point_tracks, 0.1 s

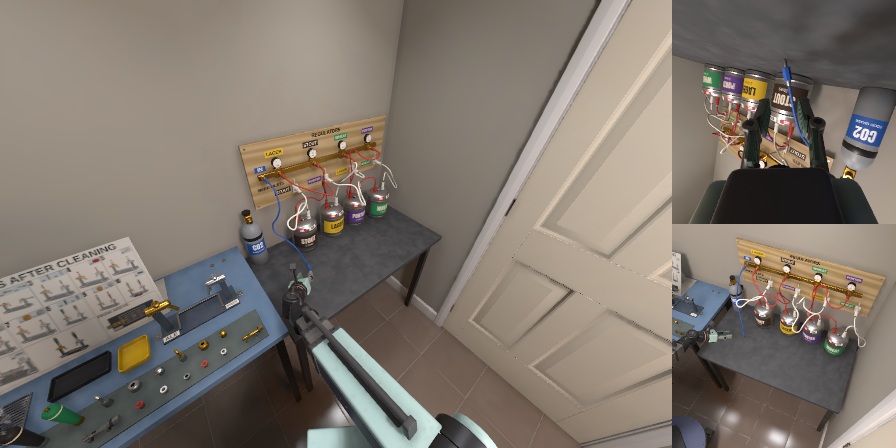R -133 224 973, 6 -21 98, -97 23 11, 36. Head -4 38. Camera 865, 0 -79 -62
0: (298.2, 288.1, 0.855)
1: (310.4, 273.2, 0.969)
2: (298.2, 275.9, 0.976)
head: (-0.063, 0.667)

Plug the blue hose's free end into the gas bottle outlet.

0: (298.9, 288.2, 0.865)
1: (310.7, 273.5, 0.980)
2: (298.7, 276.3, 0.986)
head: (-0.066, 0.668)
